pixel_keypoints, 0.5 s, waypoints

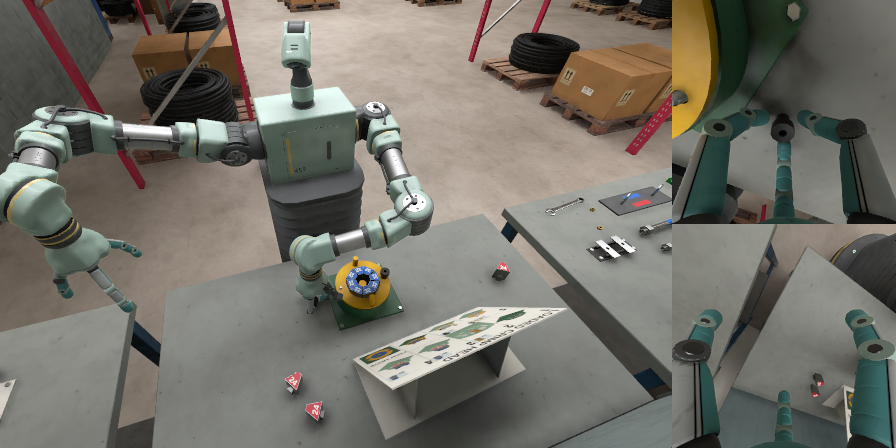R -479 125 638, 0 69 73, 95 -22 20, 142, tips 0 -82 147, 71 41 147, -71 41 147. L -66 233 911, 0 69 73, -10 72 -68, 38, tips 0 26 147, 24 -14 147, -23 -13 147. Base. Camera 1702, 0 -69 -73

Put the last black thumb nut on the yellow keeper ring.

R240533500233601500316571500 L475580500476622507479604493t500490500i493505500m507504500 B500500500
